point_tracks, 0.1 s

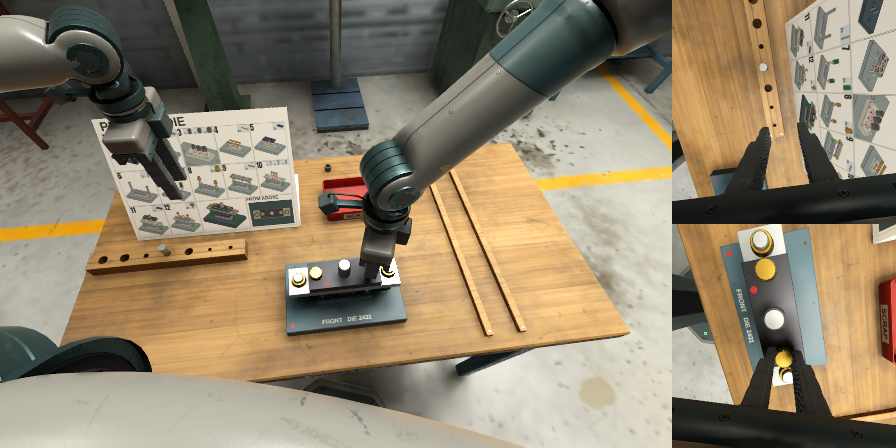R 72 82 603, 0 55 83, 22 -81 54, 22. L -311 -78 596, 0 56 83, -11 -83 55, 38. Base. Head 12 56. Camera 690, 0 -56 -83
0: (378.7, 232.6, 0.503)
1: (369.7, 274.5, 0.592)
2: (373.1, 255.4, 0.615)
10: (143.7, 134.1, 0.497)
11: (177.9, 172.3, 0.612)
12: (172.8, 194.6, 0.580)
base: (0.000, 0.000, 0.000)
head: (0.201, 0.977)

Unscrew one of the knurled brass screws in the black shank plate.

0: (378.8, 232.7, 0.503)
1: (369.2, 278.2, 0.587)
2: (373.8, 252.4, 0.618)
10: (143.6, 134.1, 0.496)
11: (177.8, 172.4, 0.612)
12: (172.7, 194.7, 0.580)
